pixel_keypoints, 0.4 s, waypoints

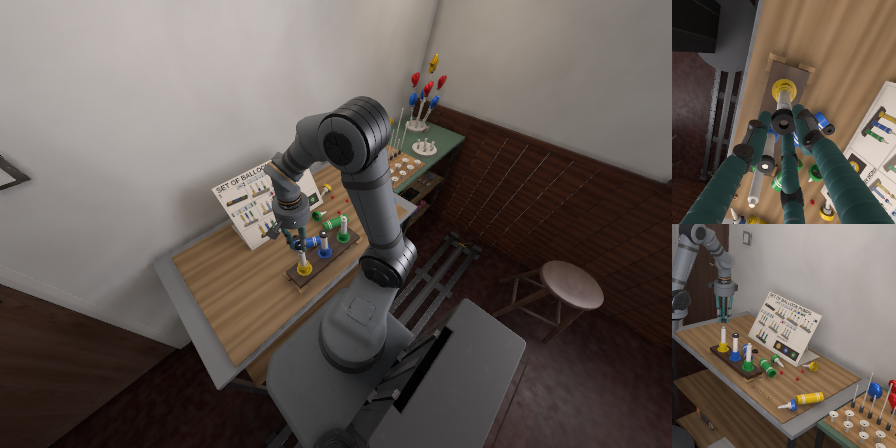R -124 66 754, 0 64 77, -97 19 -16, 33. Base. Camera 848, 0 -63 -78

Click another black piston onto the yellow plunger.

R458496512466529507460531514
